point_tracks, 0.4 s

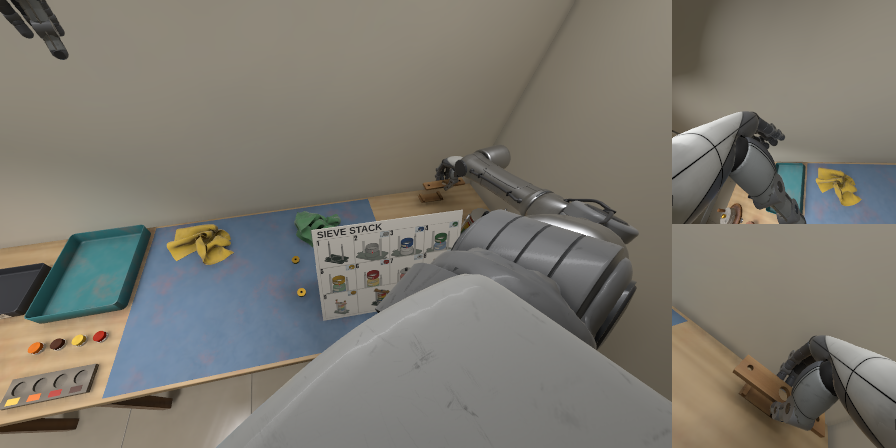R 413 -159 960, -1 56 83, -25 -80 54, 29, tips 15 27 134, 25 73 135, 7 72 135, -11 72 131. L -396 -265 351, 0 62 78, 69 57 -45, 104, tips 9 10 133, 25 -112 135, 6 -113 135, -11 -113 131. Base. Head -43 52. Camera 783, 0 -62 -79
0: (454.9, 157.5, 0.861)
1: (445.3, 186.4, 0.947)
2: (439.2, 177.3, 0.974)
3: (0.015, 0.027, 0.134)
4: (0.025, 0.073, 0.135)
5: (0.007, 0.072, 0.135)
6: (-0.011, 0.072, 0.131)
10: (-49.5, -106.4, 0.257)
11: (62.0, 45.6, 0.323)
12: (46.2, 25.4, 0.379)
13: (0.009, 0.010, 0.133)
14: (0.025, -0.112, 0.135)
15: (0.006, -0.113, 0.135)
16: (-0.011, -0.113, 0.131)
base: (0.000, 0.000, 0.000)
head: (-0.758, 0.900)

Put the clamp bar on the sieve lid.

0: (477.7, 154.5, 0.763)
1: (463.5, 185.7, 0.852)
2: (457.8, 178.7, 0.871)
3: (0.016, 0.047, 0.128)
4: (0.024, 0.062, 0.132)
5: (0.007, 0.067, 0.133)
6: (-0.011, 0.069, 0.130)
10: (-49.1, -106.0, 0.258)
11: (62.3, 45.8, 0.324)
12: (46.4, 25.5, 0.380)
